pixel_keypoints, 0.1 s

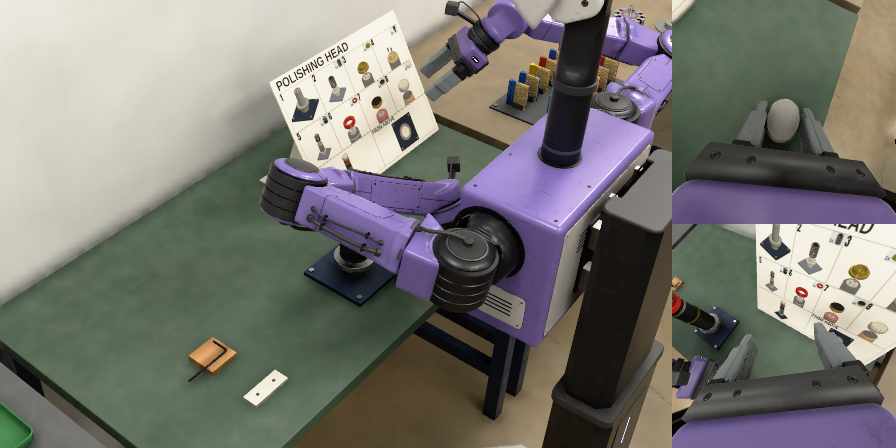R 192 -289 1875, -71 56 43, -3 -63 77, 80. L 248 -8 1862, 28 16 95, 91 26 -31, 46. Base. Camera 1215, 1 -78 -63

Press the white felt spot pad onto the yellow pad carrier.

R638230500 L610444477635467479606456478 B500500500
